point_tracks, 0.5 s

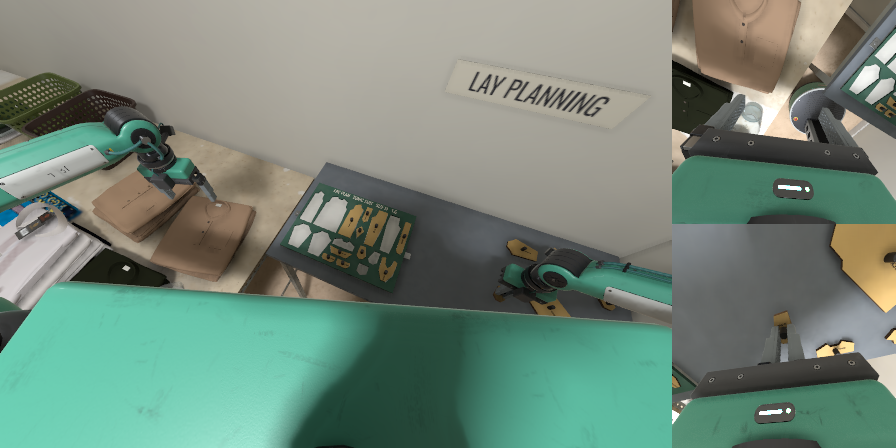R 501 206 670, 0 51 86, 84 47 -28, 11. L -406 -80 628, 0 52 86, 100 6 -4, 110. Base. Camera 746, 0 -52 -86
0: (532.8, 279.9, 0.567)
1: (497.1, 288.9, 0.674)
2: (507.9, 294.6, 0.665)
10: (162.0, 162.3, 0.526)
11: (213.0, 195.6, 0.626)
12: (167.8, 193.1, 0.631)
base: (0.000, 0.000, 0.000)

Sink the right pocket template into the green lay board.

0: (484.9, 263.1, 0.582)
1: (459.1, 275.5, 0.688)
2: (465.6, 279.0, 0.682)
10: (162.2, 162.1, 0.526)
11: (213.1, 195.5, 0.627)
12: (168.0, 193.0, 0.631)
